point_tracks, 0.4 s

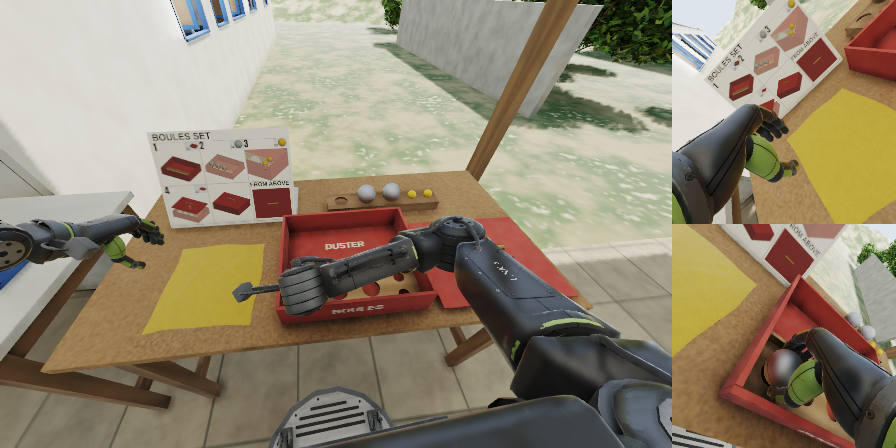R -75 161 556, 1 69 72, -10 -72 69, 55, tips 15 13 125, 21 83 125, 4 82 126, -12 74 122, -27 77 110. L -421 62 503, 3 61 79, -12 79 -60, 46, tips 15 -17 124, 21 -77 126, 4 -77 125, -12 -78 122, -28 -80 109. Base. Head -9 46. Camera 560, 0 -69 -72
0: (298.7, 260.2, 0.470)
1: (304.7, 302.4, 0.530)
2: (304.5, 274.7, 0.582)
3: (0.015, 0.013, 0.125)
4: (0.021, 0.083, 0.125)
5: (0.004, 0.082, 0.126)
6: (-0.012, 0.074, 0.122)
7: (-0.027, 0.077, 0.110)
10: (101.8, 217.0, 0.408)
11: (137.8, 263.9, 0.483)
12: (156.2, 238.7, 0.523)
13: (0.015, -0.017, 0.124)
14: (0.021, -0.077, 0.126)
15: (0.004, -0.077, 0.125)
16: (-0.012, -0.078, 0.122)
17: (-0.028, -0.080, 0.109)
base: (0.000, 0.000, 0.000)
head: (-0.158, 0.804)

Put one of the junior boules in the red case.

0: (299.1, 263.4, 0.476)
1: (305.2, 305.6, 0.535)
2: (304.8, 275.8, 0.590)
3: (0.015, 0.009, 0.125)
4: (0.021, 0.086, 0.126)
5: (0.004, 0.086, 0.125)
6: (-0.012, 0.078, 0.122)
7: (-0.027, 0.081, 0.110)
10: (101.1, 217.0, 0.407)
11: (137.4, 263.8, 0.482)
12: (155.7, 238.7, 0.522)
13: (0.015, -0.017, 0.125)
17: (-0.027, -0.080, 0.110)
